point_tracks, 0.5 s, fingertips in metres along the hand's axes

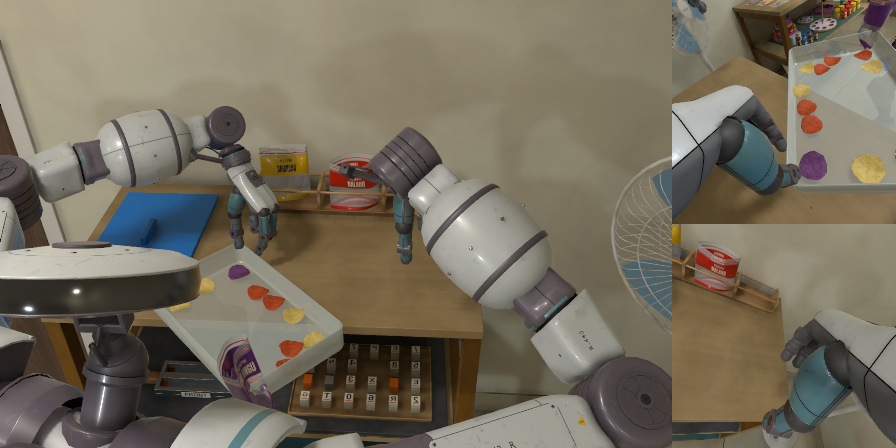R 146 25 1242, 4 82 58, 46 -53 71, 79, tips 22 8 153, 30 107 155, 6 107 154. L -186 43 1483, -16 90 41, -85 -33 40, 11, tips 26 -36 153, 23 -83 155, 9 -54 91. Camera 947, -4 -82 -58
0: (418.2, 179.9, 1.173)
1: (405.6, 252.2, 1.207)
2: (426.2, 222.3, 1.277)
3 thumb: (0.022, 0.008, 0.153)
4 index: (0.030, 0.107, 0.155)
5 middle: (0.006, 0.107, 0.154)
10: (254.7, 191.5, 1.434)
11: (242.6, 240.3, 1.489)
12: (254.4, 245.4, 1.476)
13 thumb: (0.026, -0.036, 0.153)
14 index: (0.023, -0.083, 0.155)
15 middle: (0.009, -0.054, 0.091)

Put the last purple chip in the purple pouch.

0: (347.0, 182.1, 1.208)
1: (335.9, 246.8, 1.255)
2: (360.9, 228.0, 1.300)
3 thumb: (0.022, 0.021, 0.153)
4 index: (0.030, 0.094, 0.155)
5 middle: (0.006, 0.093, 0.155)
10: (254.4, 191.9, 1.435)
11: (242.5, 240.8, 1.490)
12: (254.1, 245.8, 1.477)
13 thumb: (0.022, -0.036, 0.153)
14 index: (0.023, -0.081, 0.154)
15 middle: (0.009, -0.054, 0.092)
